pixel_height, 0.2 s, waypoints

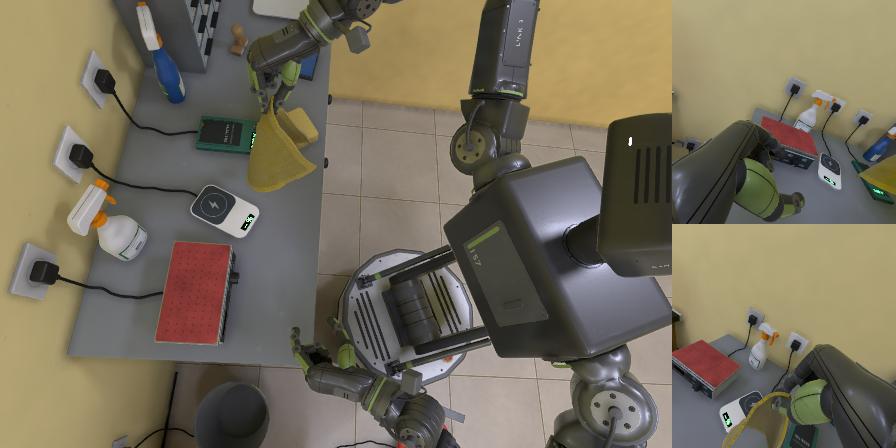R -54 538 402, -15 93 -34, -97 -21 -15, 0, tips 15 38 126, 16 52 126, 6 45 63, -10 43 56, -22 42 51. L 40 684 49, -30 45 84, 95 8 30, 32, tips 15 -14 125, 15 -79 126, 6 -44 74, -10 -41 66, -21 -39 60. Camera 861, 11 93 34, 99 -11 0

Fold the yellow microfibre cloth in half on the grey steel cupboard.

R268134316495491495500t501517494i503485495m500500500r500500500l500500500 L319331173514501504501t500500500i500500500m500500501r500500500l499500500
